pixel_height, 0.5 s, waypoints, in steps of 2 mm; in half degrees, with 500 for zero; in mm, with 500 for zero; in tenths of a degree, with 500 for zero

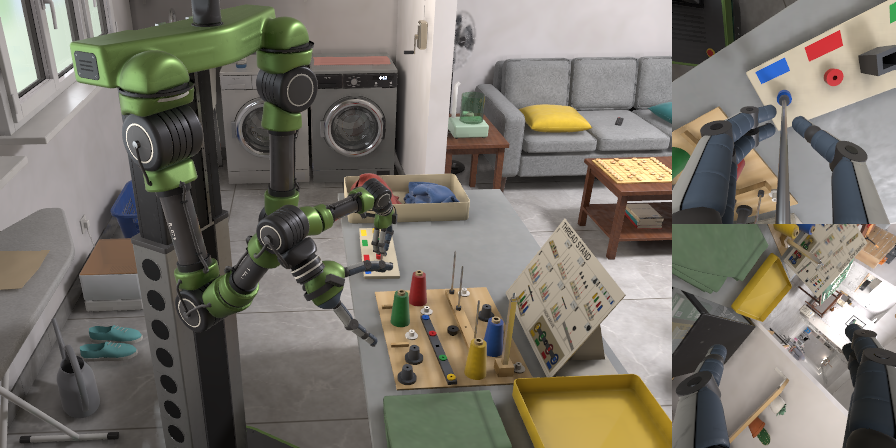R 75 702 1060, 84 50 22, 19 -65 74, 126, tips 0 -75 146, 12 74 147, -12 74 147. L 151 1037 1881, 0 100 -1, 48 1 88, 17, tips 0 18 146, 12 -17 146, -12 -16 147. Base. Camera 1932, 0 45 89, 100 0 0

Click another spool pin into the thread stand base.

R376301615i500500500m500500500 L386223495500499500503t500502500i500498500m500498500 B500500500
